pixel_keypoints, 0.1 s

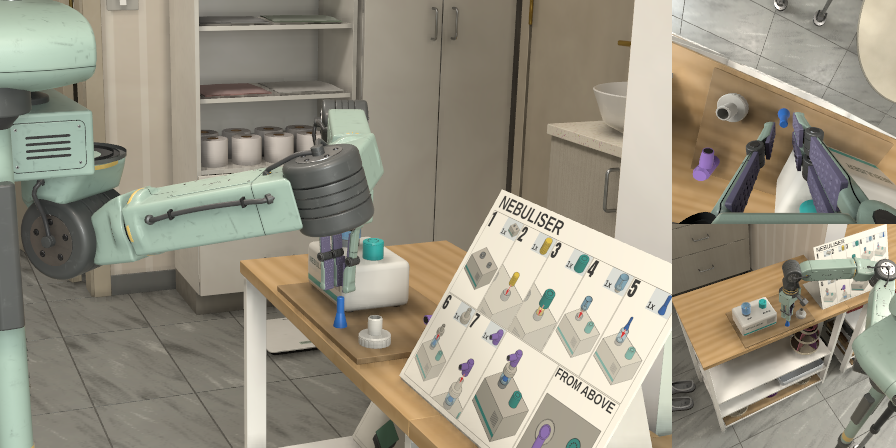R 8 85 1742, -2 97 25, -70 -19 68, 22. Camera 624, 2 -97 -26

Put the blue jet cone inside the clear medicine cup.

R506469500
